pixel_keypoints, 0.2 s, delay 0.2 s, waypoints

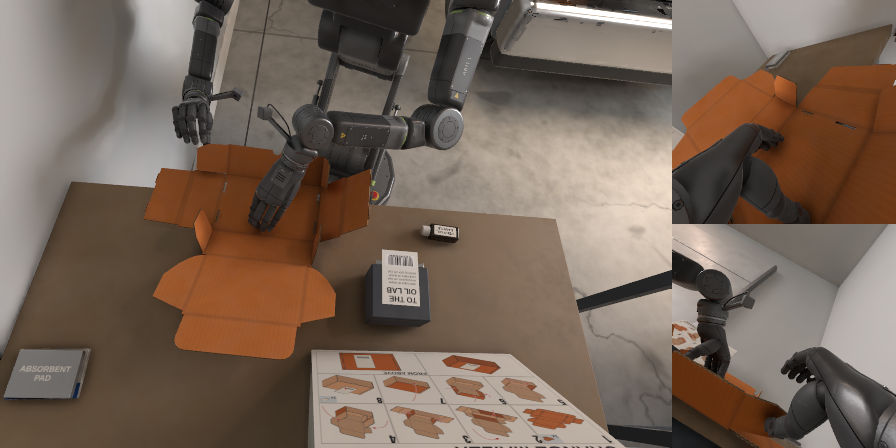R -300 -180 818, 17 97 -15, 15 -18 -97, 65, tips 15 6 125, 21 86 125, 4 87 125, -13 87 122, -27 88 110. L -156 -49 838, -22 38 90, 52 -73 44, 96, tips 15 12 123, 21 -105 125, 4 -105 125, -13 -105 122, -28 -103 103. Base. Camera 1570, 10 -41 -90

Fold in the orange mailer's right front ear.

R375306440391392460388377464t501501500i500500500m500500500r500500500l500502499 L436436519448446516418498520t503496501i500500500m500496500r500500500l500500500 B500501500
